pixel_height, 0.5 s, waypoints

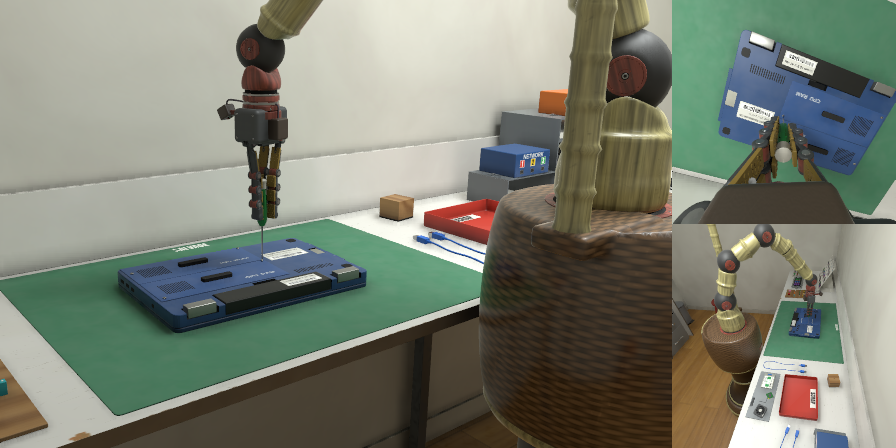R -126 314 1222, 0 100 -1, -52 0 -86, 13. Base. Camera 448, 1 27 96, 100 -2 0

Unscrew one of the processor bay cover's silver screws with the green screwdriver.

R261205136500572499487 B500500500
